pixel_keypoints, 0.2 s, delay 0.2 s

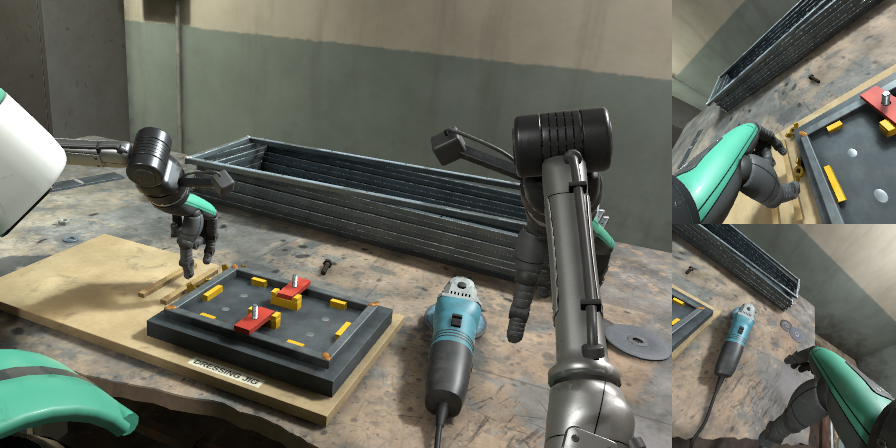R 205 87 655, -8 93 36, 55 -26 79, 96, tips 15 -12 123, 21 106 124, 4 106 125, -13 107 122, -28 104 102. L -221 62 1014, -7 94 34, -29 31 -91, 26, tips 15 -18 125, 16 -76 126, 6 -43 74, -10 -40 66, -22 -39 60. Base. Camera 500, 7 -93 -35

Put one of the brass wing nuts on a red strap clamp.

R720461500t500500500 L362458503351571502373556503t500504500i500497500m500500500r500500500l500500500 B500500500
